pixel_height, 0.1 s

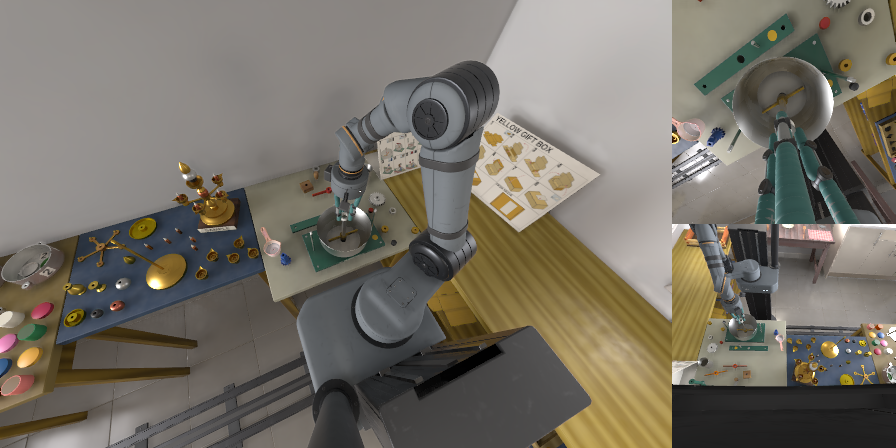R 29 626 431, -4 100 -1, 84 4 54, 28. Base. Head -22 58. Camera 822, 0 85 53, 100 0 0

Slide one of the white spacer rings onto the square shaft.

R343215187500500500494 B500500500 E501499
